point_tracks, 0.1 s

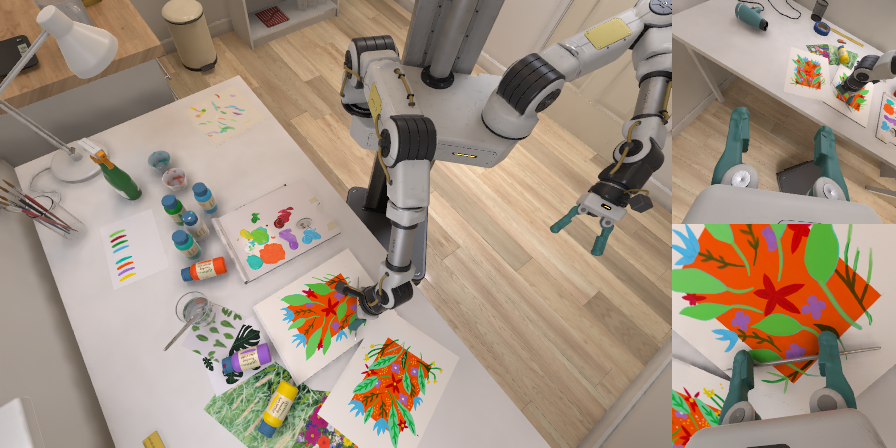R 46 225 886, -41 42 81, 2 -88 47, 72. L 499 31 698, -50 85 18, -82 -53 23, 72. Camera 909, 4 -46 -89
0: (375.8, 298.0, 0.789)
1: (352.4, 326.7, 0.864)
2: (352.4, 291.6, 0.907)
10: (613.0, 187.7, 0.677)
11: (554.3, 226.2, 0.709)
12: (597.9, 250.0, 0.688)

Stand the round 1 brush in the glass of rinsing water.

0: (384.8, 295.7, 0.793)
1: (360.9, 324.4, 0.869)
2: (360.4, 289.6, 0.911)
10: (613.0, 187.7, 0.677)
11: (554.3, 226.2, 0.709)
12: (597.9, 250.1, 0.688)
